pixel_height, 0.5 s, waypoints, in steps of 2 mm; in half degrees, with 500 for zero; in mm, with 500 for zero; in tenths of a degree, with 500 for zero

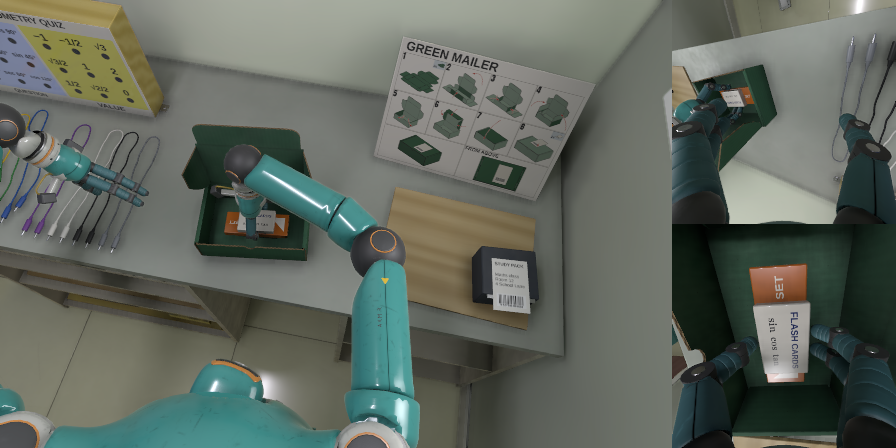R -157 969 455, -2 100 -2, 6 2 100, 59, tips 0 -39 145, 12 37 146, -12 38 146. L -422 832 448, 44 90 -3, -85 43 32, 125, tips 0 72 146, 12 -70 147, -12 -70 146. Base. Camera 1855, 2 91 42, 100 -3 0

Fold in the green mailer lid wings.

R255215453500500500505t500497500i500502500m500502500 L123186508505507497501t500500500i500500500m500500500 B500500500
